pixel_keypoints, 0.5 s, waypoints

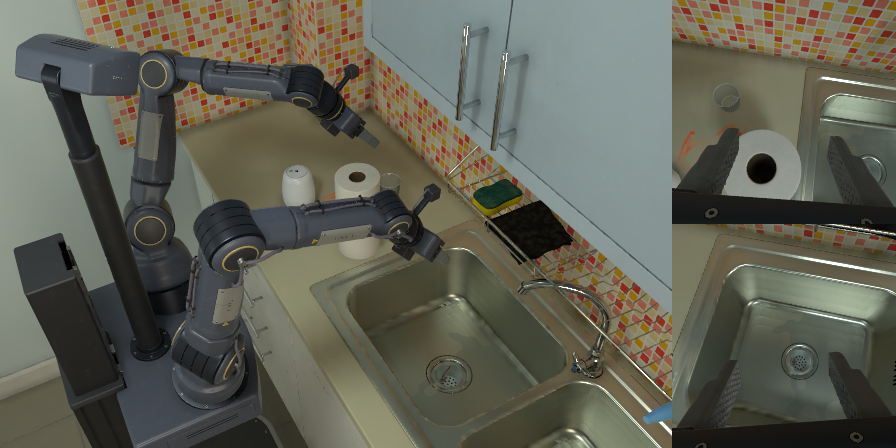R 190 54 1478, 43 32 84, 71 46 -54, 70. L 63 -206 1640, 56 34 75, 52 56 -64, 70. Base. Camera 1339, -4 -73 -68

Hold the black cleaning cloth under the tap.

R571511500 L503325485544376485523347486 B500500500
